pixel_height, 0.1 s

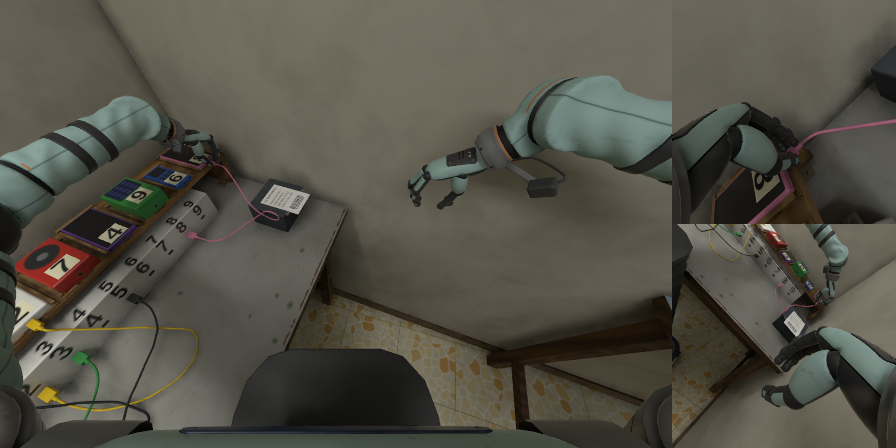R 177 316 283, 0 100 0, -95 0 30, 29, tips 13 18 104, 20 59 105, 6 60 105. L -351 410 518, 0 100 1, -35 1 -93, 5, tips 11 -31 104, 21 -47 106, 5 -50 106. Base. Head 0 48. Camera 535, 0 81 59, 100 0 0

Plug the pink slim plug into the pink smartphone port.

R429201219500500500501t500500500i499500500m500501500 L211161125500500500495t505472486i496516493m499516492 B500500500
